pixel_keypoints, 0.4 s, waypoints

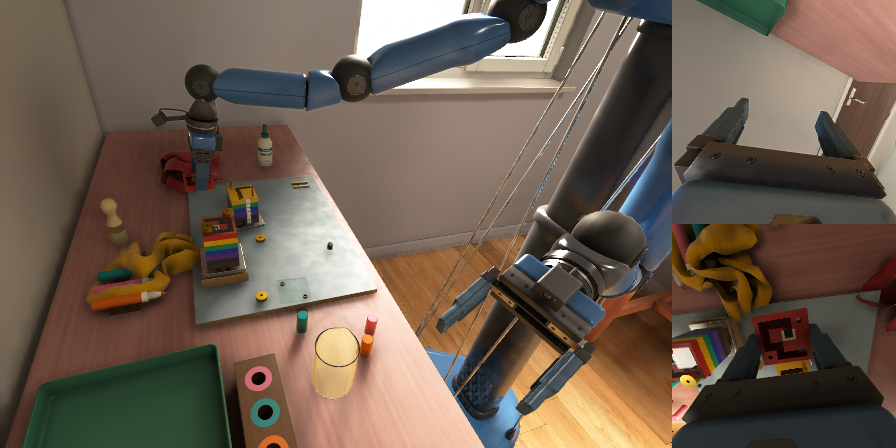R -331 -113 898, -23 82 52, -39 -57 73, 67. L 155 138 382, -79 52 -32, 61 61 -51, 94. Base. Camera 626, 9 -81 -59

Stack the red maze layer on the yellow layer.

R400352529399431532392410522 L717597500 B500500500
